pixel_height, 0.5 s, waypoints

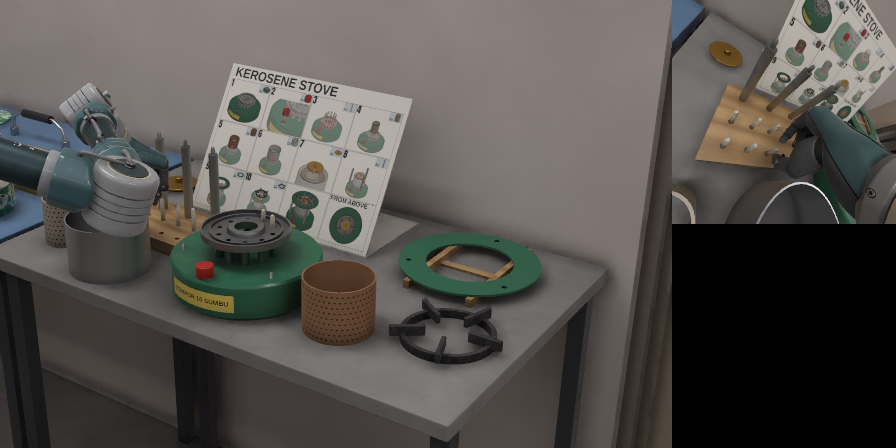R -346 758 1817, -1 100 -1, 82 1 58, 10, tips 15 29 124, 15 65 126, 7 43 74, -10 40 66, -21 39 60. Base. Camera 840, 0 40 91, 100 -1 0

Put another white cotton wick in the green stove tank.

R144205069500500500501t500500500i500500500m500500500r500500500l500500499 B500500500
